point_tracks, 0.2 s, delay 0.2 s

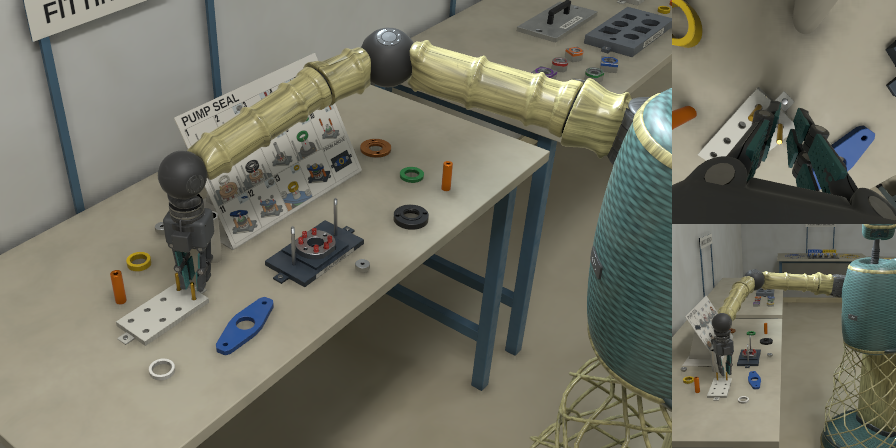R -273 100 1672, 0 81 58, 98 12 -17, 20. Base. Camera 1112, 0 -81 -58
0: (187.9, 224.3, 1.602)
1: (184.4, 273.2, 1.676)
2: (204.2, 275.9, 1.669)
base: (0.000, 0.000, 0.000)

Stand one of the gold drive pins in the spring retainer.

0: (188.3, 226.6, 1.605)
1: (184.8, 274.9, 1.679)
2: (204.6, 277.7, 1.672)
